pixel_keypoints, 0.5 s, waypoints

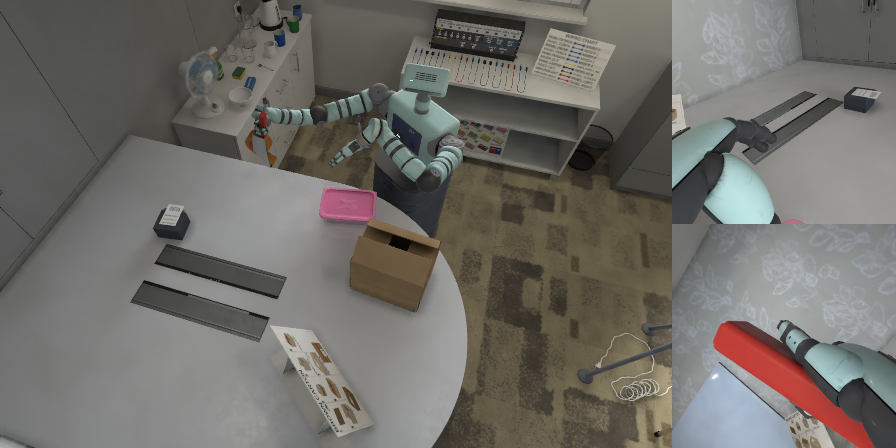R -265 -381 1811, 74 34 -58, -66 55 -51, 0, tips 56 80 66, 18 39 70, 4 39 64. L 12 -280 1832, -46 22 86, 61 -63 49, 81, tips 12 22 97, 18 -100 98, 4 -101 98. Base. Camera 2758, -2 -57 -82

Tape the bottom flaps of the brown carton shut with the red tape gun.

R416350499436358500433361499t498500501i500498495m500500496 L516381500509387500495408500t500500500i500500500m500500500 B488662481
